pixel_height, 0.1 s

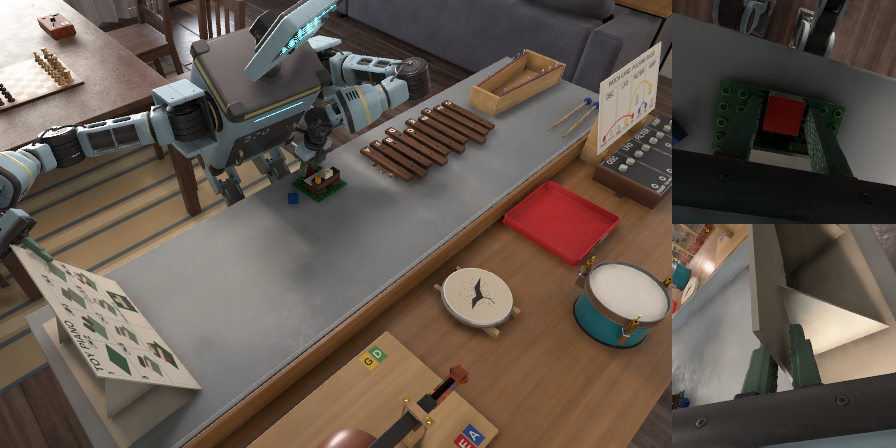R -654 837 712, 78 49 -40, -62 50 -60, 13. L -86 1002 1247, -17 97 19, 71 -1 70, 41. Base. Camera 1039, 0 71 70, 100 0 0

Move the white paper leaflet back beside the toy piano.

R042261202500500500489 L308168038 B500500500
